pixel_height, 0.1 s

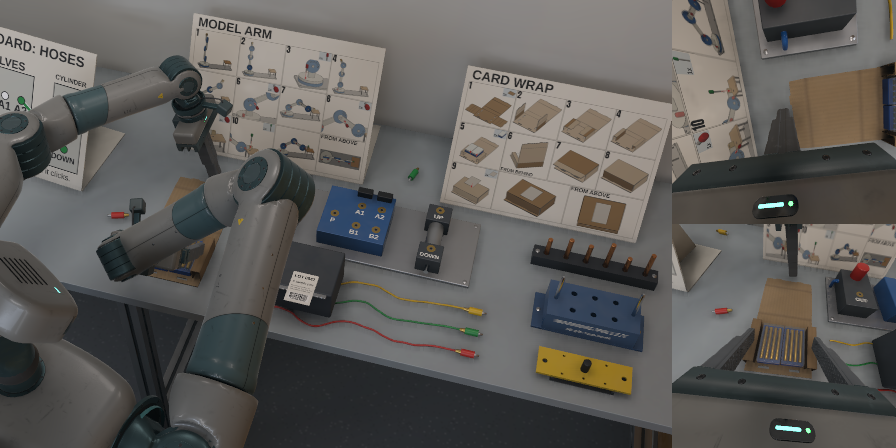R -275 1430 1131, 17 71 69, 97 0 -24, 108. L -212 1463 1359, 20 98 -5, -24 0 -97, 0. Base. Camera 1488, 3 77 64, 100 -4 0

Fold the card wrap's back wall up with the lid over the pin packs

R171246043 L213174013 B500500500
